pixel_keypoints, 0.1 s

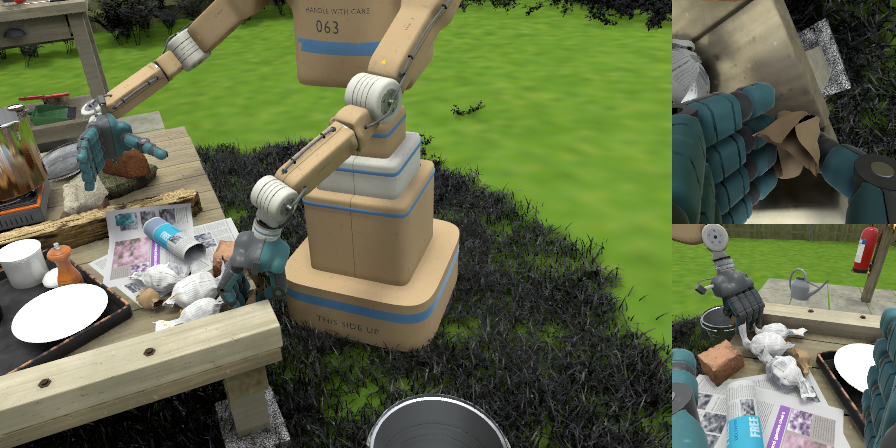R -545 -161 1396, 51 57 -65, -86 28 -43, 156, tips 0 -96 181, 43 93 184, 14 93 184, -14 93 184, -43 93 184. L -194 164 1230, -27 81 52, 96 27 8, 12, tips 0 20 178, 43 -18 183, 14 -18 183, -14 -18 183, -43 -18 183. Camera 1217, -7 -86 -51

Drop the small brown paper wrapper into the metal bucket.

R276373500322393500251417500 L424545500418609500410605501t500497498i500503499m500503499r500502500l500503499
